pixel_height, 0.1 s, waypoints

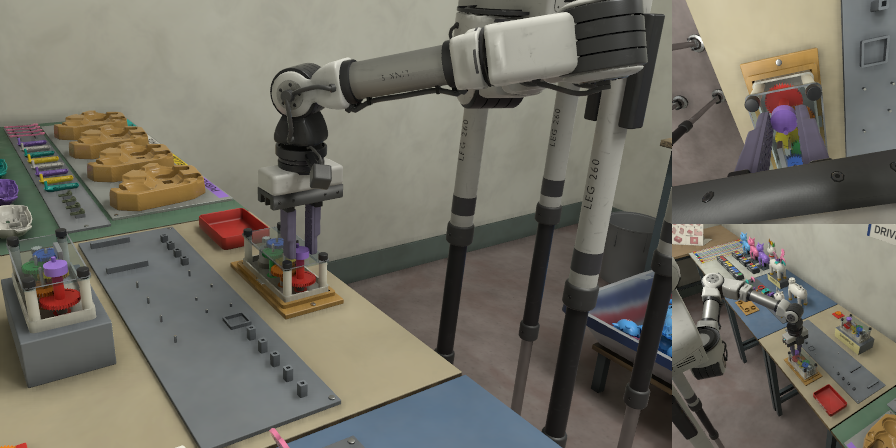R -41 383 852, 0 100 0, -84 0 -55, 24. Base. Camera 457, 1 38 93, 100 -3 0

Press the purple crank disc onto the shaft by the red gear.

R299257057501501500476 B500499500
